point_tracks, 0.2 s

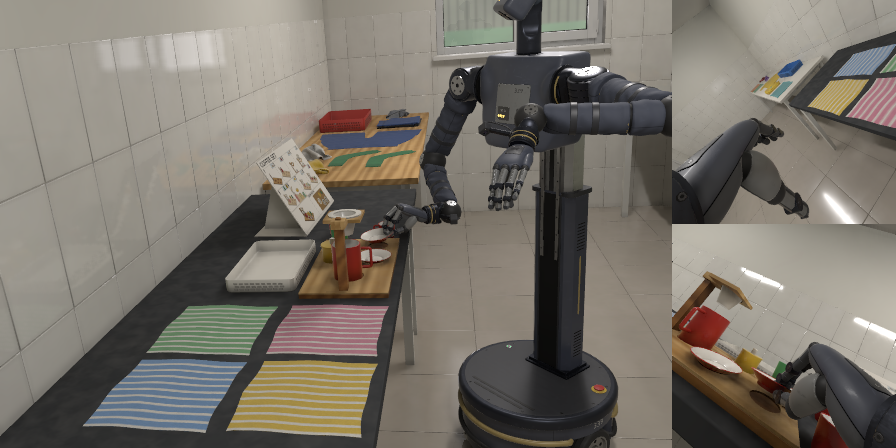R 161 23 1995, -73 68 -5, -64 -71 -31, 0, tips 15 34 123, 23 46 124, 6 47 123, -10 43 56, -22 42 51. L 370 -46 1419, -6 99 10, 54 -5 84, 96, tips 15 12 123, 21 -104 125, 4 -106 126, -13 -106 122, -28 -104 102. Base. Camera 706, -8 -95 -31
0: (414.4, 204.3, 2.001)
1: (388.4, 232.6, 1.998)
2: (384.5, 228.0, 1.992)
3: (0.015, 0.034, 0.123)
4: (0.023, 0.046, 0.124)
5: (0.006, 0.047, 0.123)
6: (-0.010, 0.043, 0.056)
7: (-0.022, 0.042, 0.051)
10: (506.1, 148.1, 1.408)
11: (509.5, 201.8, 1.468)
12: (492.8, 202.9, 1.370)
13: (0.015, 0.012, 0.123)
14: (0.021, -0.104, 0.125)
15: (0.004, -0.106, 0.126)
16: (-0.013, -0.106, 0.122)
17: (-0.028, -0.104, 0.102)
base: (0.000, 0.000, 0.000)

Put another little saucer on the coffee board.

0: (414.4, 205.2, 2.001)
1: (388.4, 233.5, 1.999)
2: (384.5, 229.0, 1.993)
3: (0.018, 0.060, 0.113)
4: (0.017, 0.030, 0.115)
5: (0.004, 0.036, 0.115)
7: (-0.021, 0.041, 0.052)
10: (506.1, 148.0, 1.408)
11: (509.4, 201.8, 1.468)
12: (492.8, 202.9, 1.371)
14: (0.021, -0.106, 0.125)
15: (0.004, -0.106, 0.125)
17: (-0.028, -0.105, 0.102)
